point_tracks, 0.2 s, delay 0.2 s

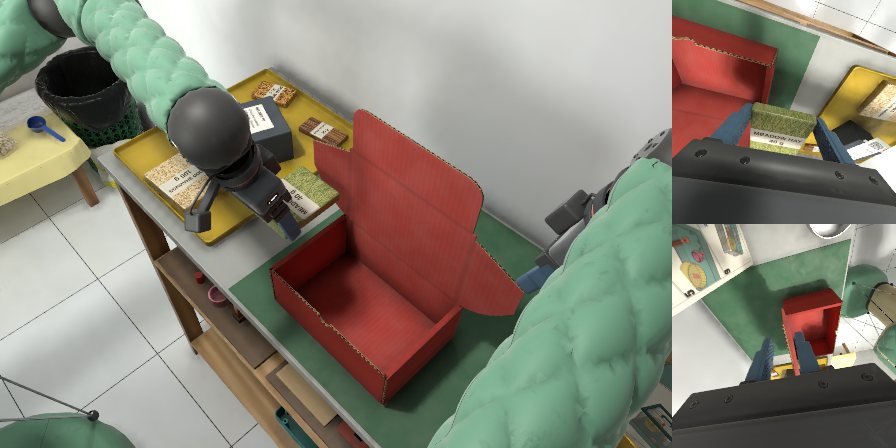R 226 53 601, -23 41 88, -73 53 -44, 30. L -95 -15 779, 21 44 87, -72 -54 44, 84. Base. Camera 750, -1 -64 -77
0: (612.7, 227.1, 0.495)
1: (551.4, 258.4, 0.612)
2: (526.0, 284.0, 0.590)
10: (238.2, 169.3, 0.674)
11: (245.7, 194.3, 0.802)
12: (293.8, 232.7, 0.756)
base: (0.000, 0.000, 0.000)

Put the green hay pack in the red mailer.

0: (612.7, 227.0, 0.495)
1: (551.4, 258.2, 0.612)
2: (526.0, 283.9, 0.590)
10: (286.5, 212.4, 0.636)
11: (290.5, 233.3, 0.762)
12: (337.4, 273.1, 0.718)
